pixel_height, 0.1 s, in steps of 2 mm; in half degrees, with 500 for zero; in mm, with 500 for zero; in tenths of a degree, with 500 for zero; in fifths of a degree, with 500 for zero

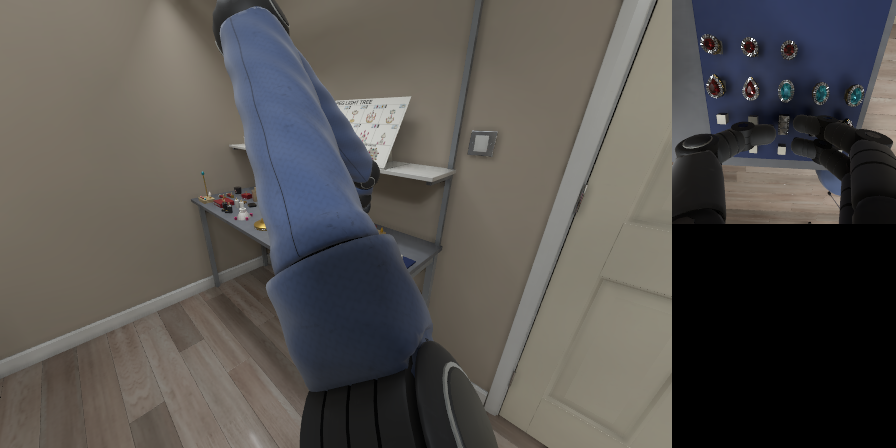R 75 500 789, 0 100 0, 72 0 -70, 18, tips 0 -21 158, 15 20 160, -15 20 160. Base. Head -72 22. Camera 1284, 0 39 92, 100 0 0

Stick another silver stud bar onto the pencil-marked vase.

R356269388500500500499t500500500i500500500m500500500 B500500500 E500500
